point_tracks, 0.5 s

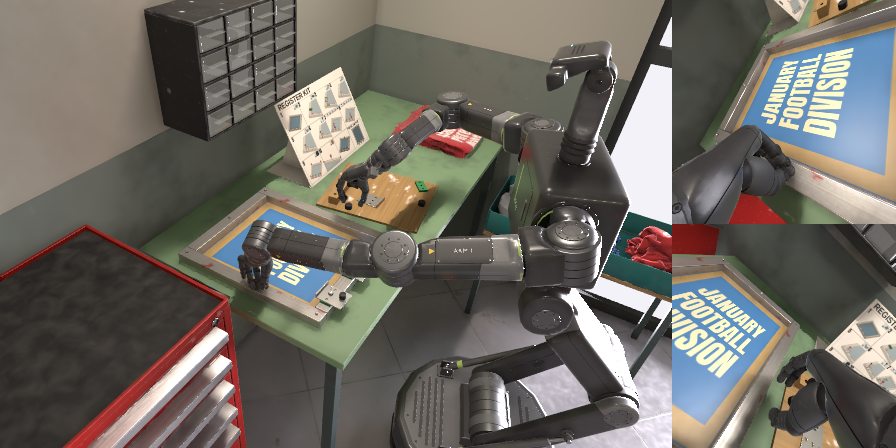R 50 -71 1512, -5 79 61, -89 -31 33, 37, tips 15 21 125, 24 72 126, 6 74 125, -10 40 66, -22 39 59. L -186 157 1307, 0 88 48, 34 45 -82, 0, tips 13 -47 122, 21 -44 123, 5 -49 124, -12 -51 122, -28 -88 110. Base. Camera 975, 5 -79 -61
0: (354.5, 164.4, 1.438)
1: (360.3, 201.9, 1.502)
2: (343.1, 196.3, 1.521)
3: (0.015, 0.021, 0.125)
4: (0.024, 0.072, 0.126)
5: (0.006, 0.074, 0.125)
6: (-0.010, 0.040, 0.066)
7: (-0.022, 0.039, 0.059)
10: (259.4, 244.0, 1.249)
11: (263.4, 286.1, 1.299)
12: (261.7, 281.8, 1.315)
13: (0.013, -0.047, 0.122)
14: (0.021, -0.044, 0.123)
15: (0.005, -0.049, 0.124)
16: (-0.012, -0.051, 0.122)
17: (-0.028, -0.088, 0.110)
base: (0.000, 0.000, 0.000)

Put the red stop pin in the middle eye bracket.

0: (349.1, 136.6, 1.557)
1: (352.5, 172.0, 1.622)
2: (341.0, 168.2, 1.637)
3: (0.015, 0.026, 0.125)
4: (0.024, 0.067, 0.126)
5: (0.006, 0.068, 0.125)
6: (-0.009, 0.040, 0.066)
7: (-0.021, 0.039, 0.059)
10: (260.4, 250.5, 1.258)
11: (265.0, 292.2, 1.307)
12: (263.2, 287.8, 1.324)
13: (0.021, -0.082, 0.098)
14: (0.019, -0.027, 0.113)
15: (0.005, -0.038, 0.118)
17: (-0.027, -0.087, 0.110)
